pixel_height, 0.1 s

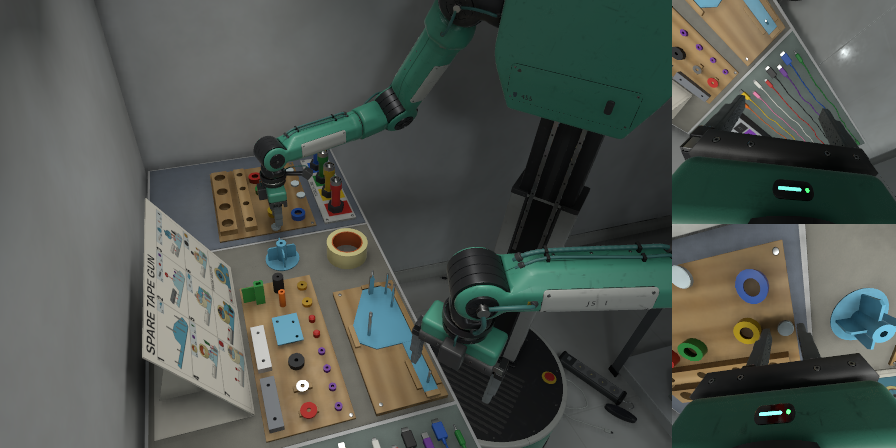R -157 889 1049, 1 100 1, 27 0 -96, 38. L 185 676 422, 0 100 0, 82 0 -57, 110. Base. Camera 929, 1 66 75, 100 -1 0

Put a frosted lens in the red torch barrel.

R275218032500501501500 L451372253500500500500 B500500500
